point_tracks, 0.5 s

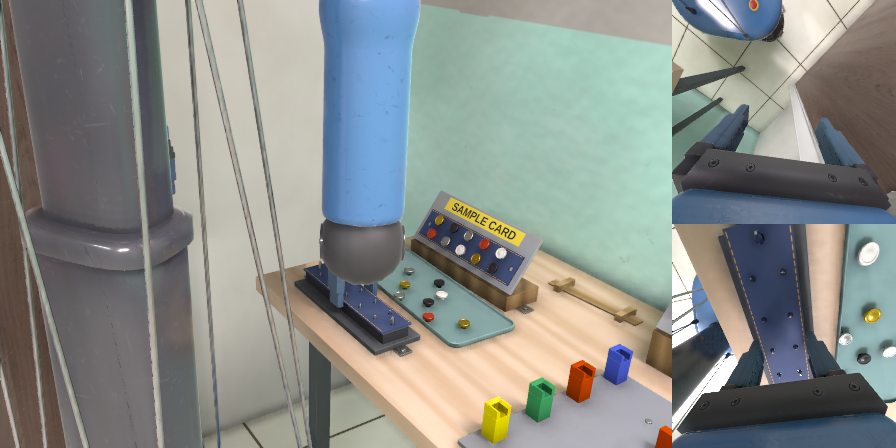R 30 117 1181, -2 91 40, 85 -20 49, 58. L -368 -76 1352, -1 92 40, -90 -19 40, 94. Base. Camera 617, 2 -92 -40
0: (354.9, 227.7, 1.132)
1: (333.3, 297.6, 1.162)
2: (371.5, 286.4, 1.200)
10: (139.9, 124.4, 1.304)
11: (123.4, 179.5, 1.374)
12: (169.6, 189.2, 1.329)
base: (0.000, 0.000, 0.000)

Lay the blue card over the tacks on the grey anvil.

0: (354.9, 228.4, 1.133)
1: (329.7, 299.3, 1.159)
2: (374.9, 286.0, 1.204)
